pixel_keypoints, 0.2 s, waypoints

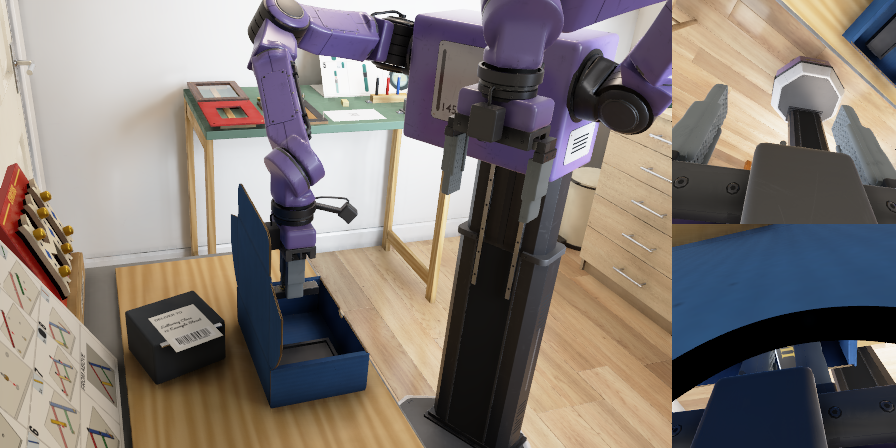R -73 101 1072, -5 90 43, -33 -43 84, 21. L 180 -33 768, -5 90 44, -73 -33 59, 94. Camera 677, 5 -90 -44

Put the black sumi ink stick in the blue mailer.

R456512510455614517453604501 L668307500
